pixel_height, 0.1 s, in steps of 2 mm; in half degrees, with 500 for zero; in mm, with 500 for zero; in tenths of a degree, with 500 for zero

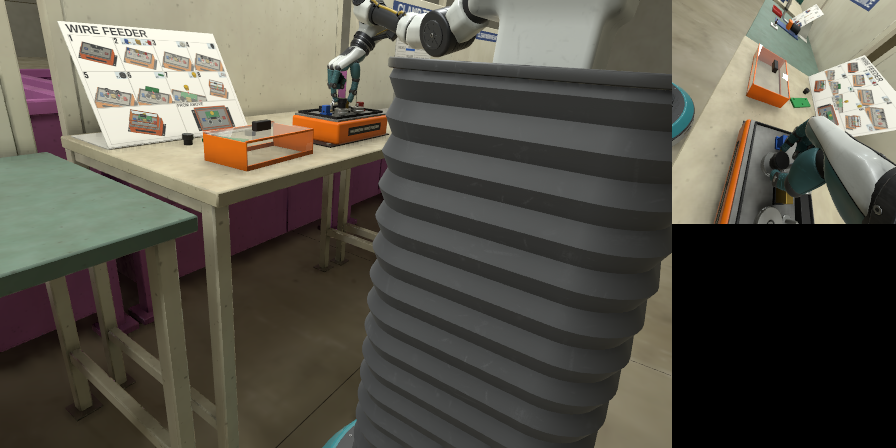R 28 119 1222, 0 100 0, -84 0 -54, 18, tips 15 24 124, 15 71 125, 6 43 74, -10 40 66, -21 40 59. Base. Camera 1089, 2 38 92, 100 -6 0

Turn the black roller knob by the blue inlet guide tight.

R342096485500500500498t499502500i500497500m500500500l500500499 B500500500
